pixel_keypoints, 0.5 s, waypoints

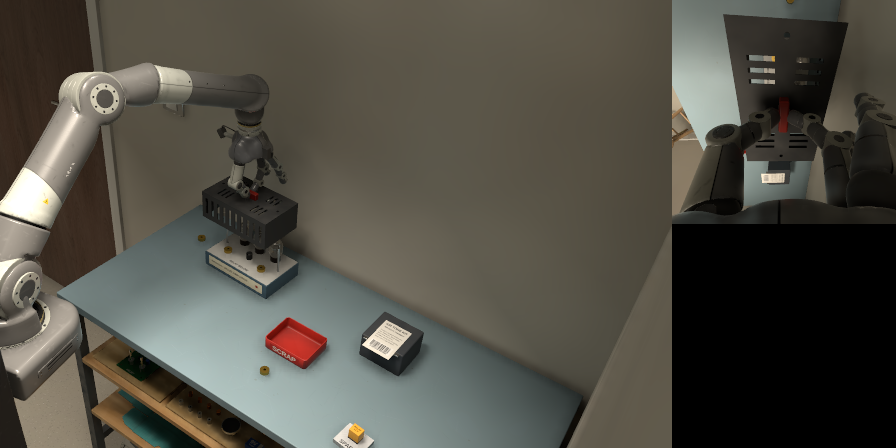R -226 -92 1786, -7 79 61, 60 -46 66, 7, tips 0 -17 175, 30 99 175, 0 14 177, -30 99 175. Base. Camera 1272, 9 -81 -58

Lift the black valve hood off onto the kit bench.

R376461470375521473381516470t500522490i500500500m500468482r500500500 B500500500
